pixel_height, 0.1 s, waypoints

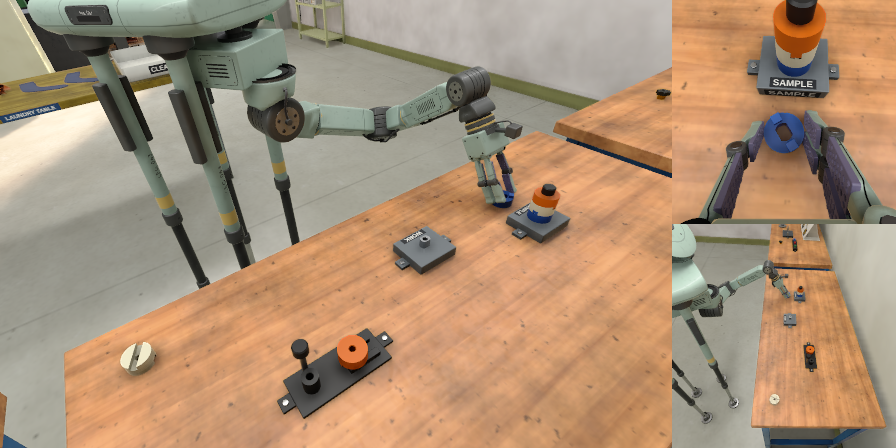R 347 486 678, 32 84 -44, -81 0 -59, 46. Camera 519, -5 63 77, 100 7 0

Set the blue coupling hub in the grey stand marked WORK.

R500184054500482500490
